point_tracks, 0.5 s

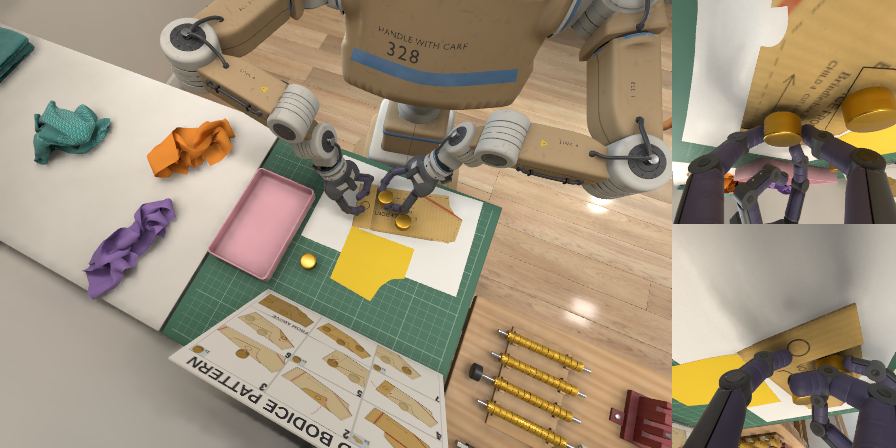R 61 -41 778, 43 49 76, 63 -76 13, 0, tips 0 0 146, 0 11 108. L 123 -64 780, -55 36 75, 19 93 -31, 28, tips 0 22 145, 0 -23 146. Base. Camera 1522, -7 -34 -94
0: (339.2, 177.0, 0.687)
1: (357.4, 209.5, 0.777)
2: (362.5, 203.4, 0.779)
3: (0.000, 0.000, 0.146)
4: (0.000, 0.011, 0.108)
10: (422.2, 173.3, 0.690)
11: (387.6, 205.8, 0.773)
12: (382.9, 188.0, 0.788)
13: (0.000, 0.022, 0.145)
14: (0.000, -0.023, 0.146)
base: (0.000, 0.000, 0.000)

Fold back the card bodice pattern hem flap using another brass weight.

0: (339.4, 177.2, 0.690)
1: (357.5, 209.6, 0.779)
2: (362.6, 203.4, 0.782)
10: (404.8, 161.7, 0.696)
11: (376.2, 199.8, 0.773)
12: (369.8, 188.7, 0.784)
13: (0.000, 0.002, 0.137)
14: (0.000, 0.007, 0.132)
